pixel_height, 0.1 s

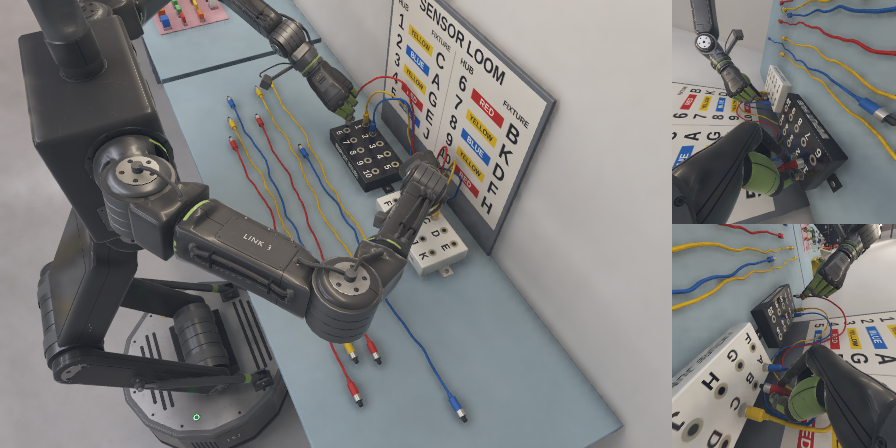R 201 812 715, 54 80 25, -42 0 91, 3, tips 19 33 124, 16 58 126, 7 45 65, -10 43 57, -21 42 52. L 32 810 953, 53 81 25, -43 1 90, 2, tips 19 -34 125, 16 -59 126, 7 -44 65, -10 -42 58, -22 -41 52. Base. Camera 896, 0 79 61, 100 0 0

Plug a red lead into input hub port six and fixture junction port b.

R428189084500500500497t499507498i501493498m500500500r500500499l500500500 L347113085501501501499t499493498i501508498m500500500r500500500l500500500 B500500500
